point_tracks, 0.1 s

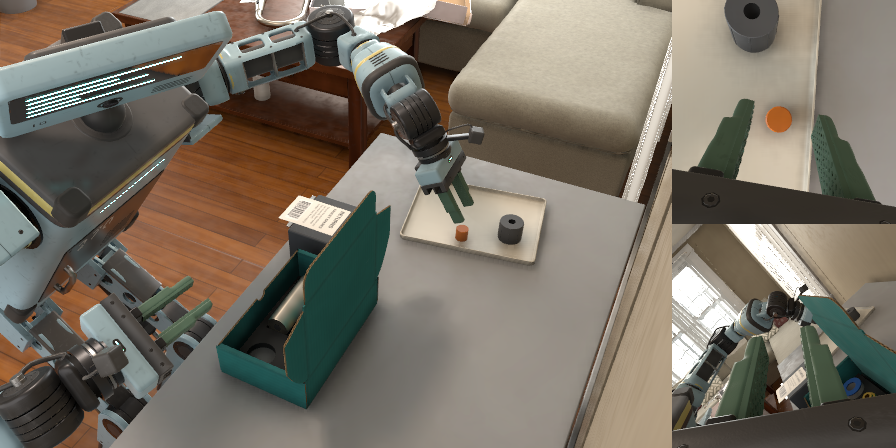R -174 89 884, 70 -54 47, 66 74 -14, 26. L 237 -30 1368, 46 79 40, -44 60 -67, 44. Base. Camera 949, -2 -76 -65
0: (108.1, 357.9, 0.828)
1: (179.9, 282.3, 0.887)
2: (203.6, 310.6, 0.881)
10: (434.8, 154.5, 1.320)
11: (455.3, 217.4, 1.346)
12: (466.4, 197.5, 1.390)
base: (0.000, 0.000, 0.000)

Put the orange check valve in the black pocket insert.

10: (436.0, 169.3, 1.339)
11: (456.2, 231.1, 1.365)
12: (467.1, 211.1, 1.408)
